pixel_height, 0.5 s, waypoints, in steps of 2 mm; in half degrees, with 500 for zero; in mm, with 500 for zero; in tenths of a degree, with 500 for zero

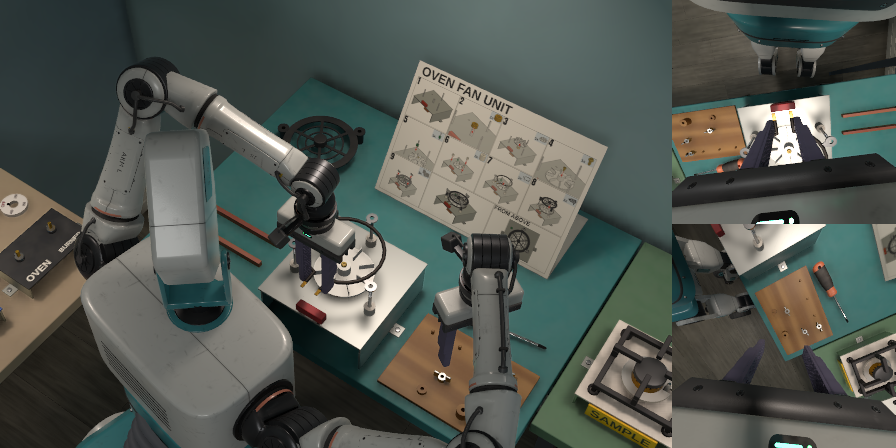R 225 1362 814, 0 100 0, 94 0 35, 70. L -23 1398 979, 0 100 -1, -82 0 57, 37. Base. Camera 2419, 1 79 62, 100 -1 0

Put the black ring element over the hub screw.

R466349529 L316284501500500500464 B500500500
